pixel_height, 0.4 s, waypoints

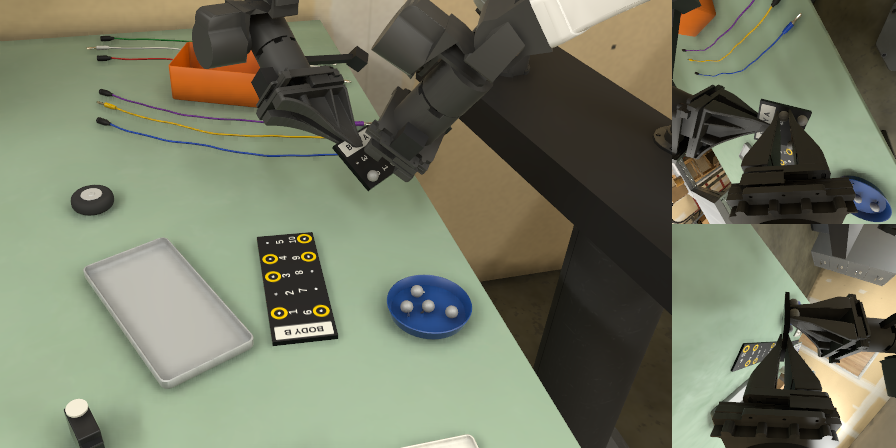R 36 464 787, 45 52 -72, 44 -84 -33, 5. L 75 467 787, -45 83 33, 82 53 -21, 13. Camera 563, 2 60 80, 100 -3 0

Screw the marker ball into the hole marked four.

R353140099500500500495 L384142097496508503499
